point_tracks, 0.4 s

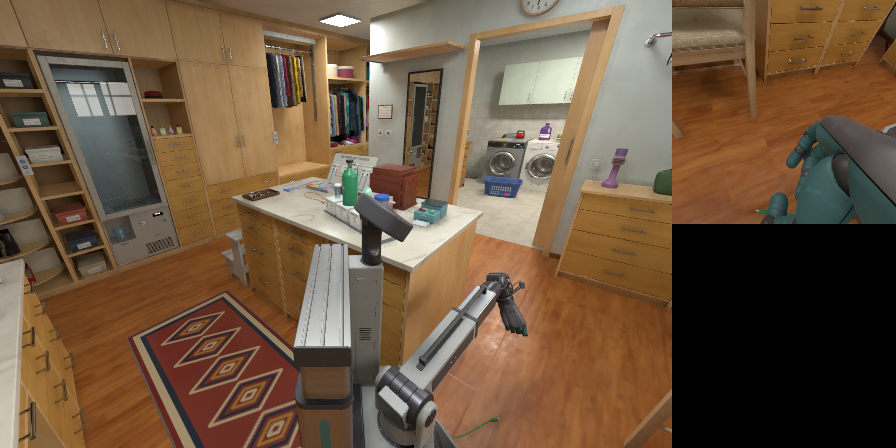R 773 442 1170, 41 71 58, 3 62 -78, 13, tips 17 25 104, 18 70 105, 6 36 87, -9 32 79, -18 32 70. Base. Camera 1475, -3 -92 -39
0: (515.7, 312.1, 1.100)
1: (514.4, 323.2, 1.183)
2: (518.6, 330.3, 1.157)
3: (0.017, 0.025, 0.104)
4: (0.018, 0.070, 0.105)
5: (0.006, 0.036, 0.087)
6: (-0.009, 0.032, 0.079)
7: (-0.018, 0.032, 0.070)
base: (0.000, 0.000, 0.000)

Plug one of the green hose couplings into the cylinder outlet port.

0: (510.4, 329.4, 1.138)
1: (508.6, 341.0, 1.216)
2: (512.9, 347.8, 1.190)
3: (0.017, 0.026, 0.104)
4: (0.017, 0.070, 0.105)
5: (0.006, 0.036, 0.086)
6: (-0.008, 0.031, 0.077)
7: (-0.018, 0.032, 0.071)
